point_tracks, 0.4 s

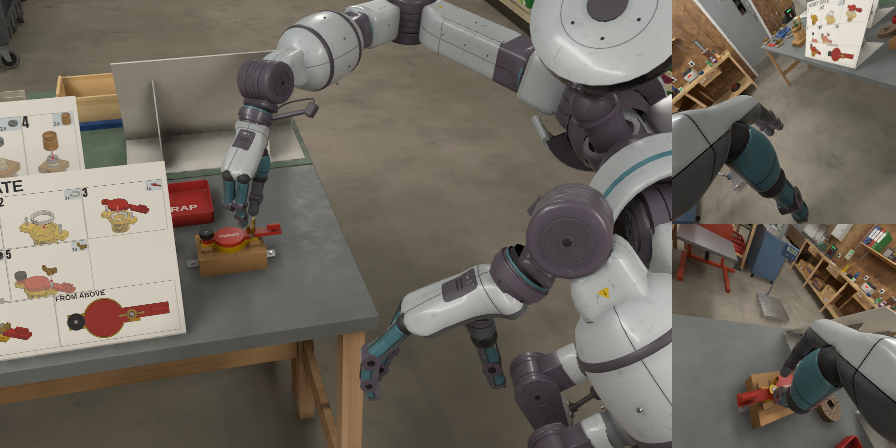R -169 -23 1517, -3 86 52, -42 46 -78, 8, tips 21 38 153, 23 79 155, 9 54 93. L 117 179 927, -1 83 55, 100 0 1, 119, tips 21 14 152, 30 -130 154, 6 -130 154. Base. Camera 925, 0 -83 -55
0: (245.2, 154.8, 1.455)
1: (250.6, 207.9, 1.528)
2: (243.3, 214.4, 1.506)
3: (0.021, 0.038, 0.153)
4: (0.023, 0.079, 0.155)
5: (0.009, 0.054, 0.093)
10: (442.8, 295.3, 0.861)
11: (493.7, 375.5, 0.928)
12: (375.2, 375.8, 0.926)
13: (0.021, 0.014, 0.152)
14: (0.030, -0.130, 0.154)
15: (0.006, -0.130, 0.154)
base: (0.000, 0.000, 0.000)

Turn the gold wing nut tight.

0: (243.3, 157.6, 1.457)
1: (246.5, 210.4, 1.530)
2: (248.6, 217.5, 1.506)
3: (0.021, 0.037, 0.153)
10: (442.8, 295.8, 0.861)
11: (493.8, 375.9, 0.928)
12: (375.4, 376.3, 0.927)
